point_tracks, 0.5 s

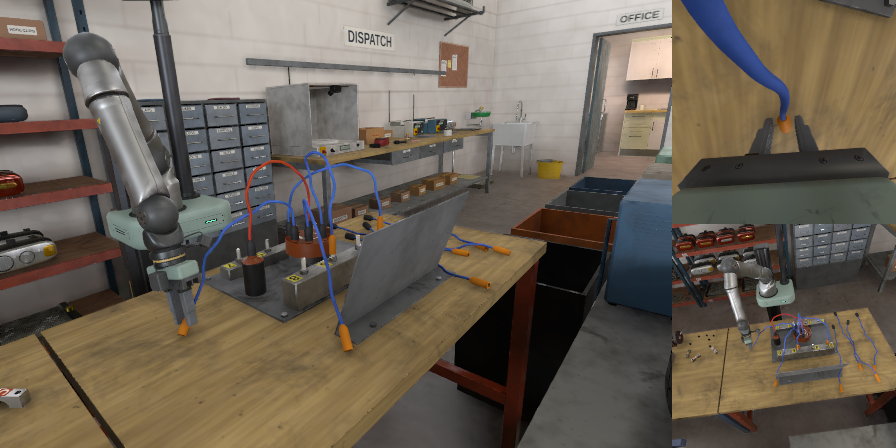R -315 198 821, 19 97 15, 83 -7 -55, 30. Base. Camera 444, -5 -96 -29
0: (170.0, 262.7, 0.802)
1: (177.1, 316.7, 0.834)
2: (191.9, 318.2, 0.807)
base: (0.000, 0.000, 0.000)

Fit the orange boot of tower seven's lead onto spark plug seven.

0: (170.0, 262.8, 0.802)
1: (181.5, 317.3, 0.826)
2: (187.4, 317.8, 0.815)
